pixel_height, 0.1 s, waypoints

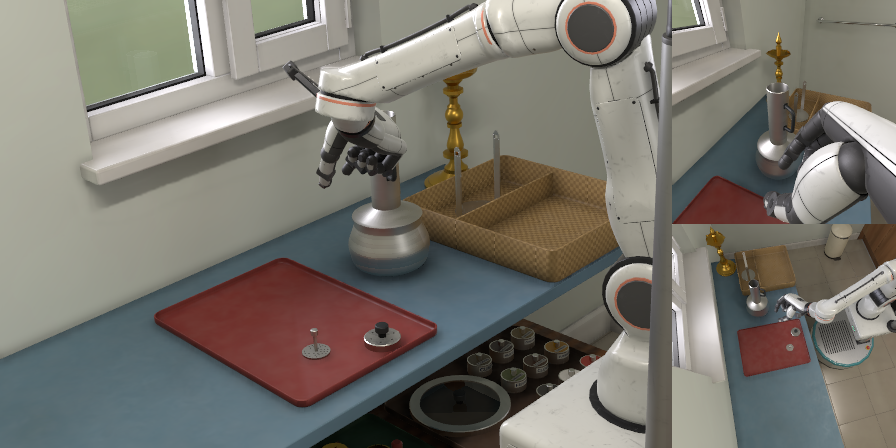R -50 667 1715, -40 84 37, 66 -2 75, 20, tips 21 37 177, 22 95 178, 9 62 105, -14 57 93, -30 55 84. Camera 951, -3 41 91, 100 8 0

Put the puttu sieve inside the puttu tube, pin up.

R326214230499497499503t500498500i499502500m500500501r500500500l500500500
